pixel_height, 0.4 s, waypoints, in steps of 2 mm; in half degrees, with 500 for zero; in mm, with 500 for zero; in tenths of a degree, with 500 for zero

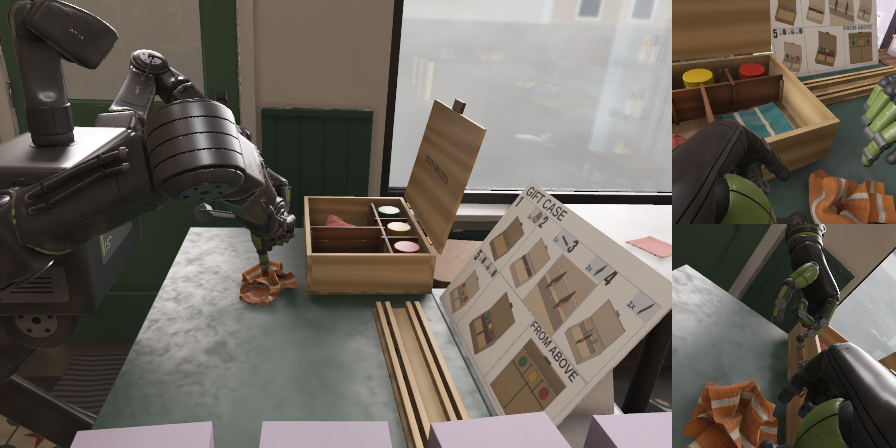R -121 450 914, 0 95 30, 4 -30 95, 22, tips 15 21 124, 15 72 125, 6 44 75, -10 41 66, -21 39 60. L -136 429 1057, -5 75 -66, -100 1 9, 18, tips 15 -24 124, 15 -70 125, 7 -43 74, -10 -41 66, -22 -39 59. Base. Camera 1347, 1 38 92, 100 -4 0

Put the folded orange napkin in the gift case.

R275238462495498500500t501500500i500500500m500499500r500500500l500500499 L268217459500500500501t500500500i500500500m500500500r500500499l500500500 B500500500
